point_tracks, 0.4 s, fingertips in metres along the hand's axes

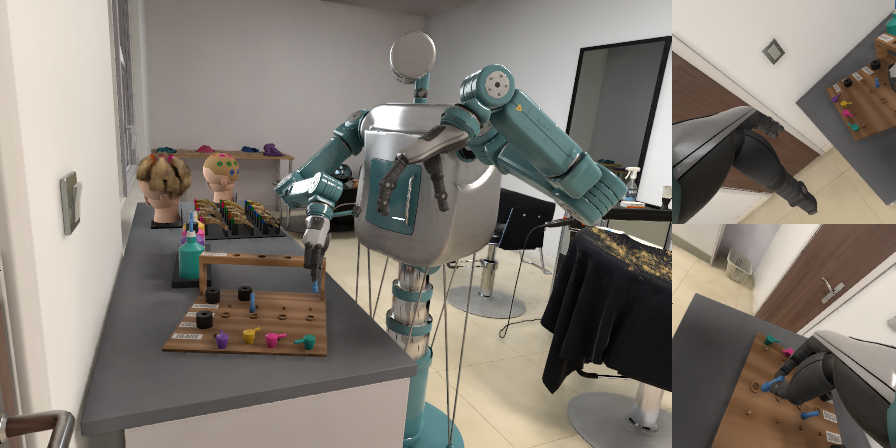R -49 120 1036, -6 98 19, -24 17 -96, 0, tips 15 36 124, 17 55 126, 6 44 65. L 131 -31 736, -6 97 24, 93 -3 36, 96, tips 15 12 123, 21 -106 124, 4 -106 125. Base. Camera 476, 6 -97 -24
0: (317.0, 224.1, 1.014)
1: (315.4, 272.6, 1.046)
2: (312.9, 275.0, 1.027)
3 thumb: (0.015, 0.036, 0.124)
4 index: (0.017, 0.055, 0.126)
5 middle: (0.006, 0.044, 0.065)
10: (420.4, 131.9, 0.708)
11: (442.2, 204.1, 0.757)
12: (382.2, 205.4, 0.715)
13 thumb: (0.015, 0.012, 0.123)
14 index: (0.021, -0.106, 0.124)
15 middle: (0.004, -0.106, 0.125)
base: (0.000, 0.000, 0.000)

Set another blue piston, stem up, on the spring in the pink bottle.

0: (292.0, 194.1, 1.043)
1: (292.9, 241.6, 1.079)
2: (290.1, 243.7, 1.061)
3 thumb: (0.016, 0.048, 0.121)
4 index: (0.018, 0.044, 0.121)
5 middle: (0.006, 0.045, 0.063)
10: (420.3, 131.7, 0.708)
11: (442.0, 203.9, 0.757)
12: (382.1, 205.2, 0.715)
